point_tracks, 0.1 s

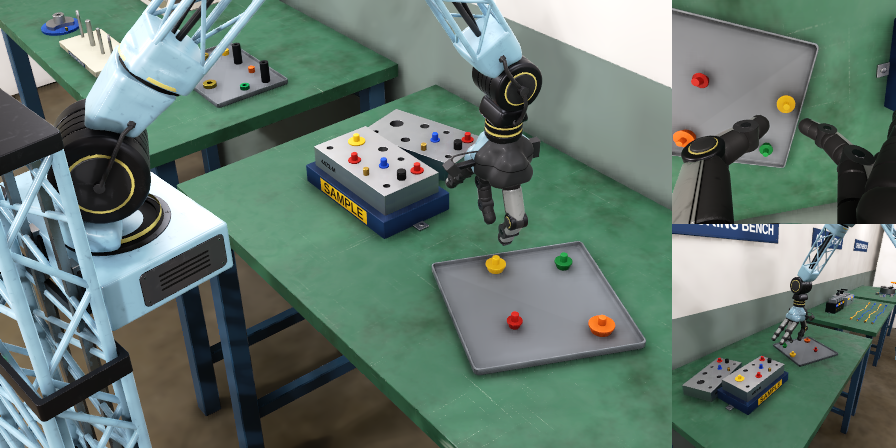R 274 -3 1596, 5 79 61, -31 -56 77, 36, tips 0 -31 176, 30 124 157, 0 29 178, -30 125 157. Camera 1040, -6 -82 -57
0: (500.3, 162.4, 1.523)
1: (504.0, 230.7, 1.574)
2: (489.4, 212.2, 1.617)
3: (0.000, -0.031, 0.176)
4: (0.030, 0.124, 0.157)
5: (0.000, 0.029, 0.178)
6: (-0.030, 0.125, 0.157)

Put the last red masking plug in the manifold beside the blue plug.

0: (508.3, 184.6, 1.483)
1: (511.8, 253.8, 1.535)
2: (495.9, 233.8, 1.578)
4: (0.030, 0.124, 0.158)
6: (-0.030, 0.124, 0.158)
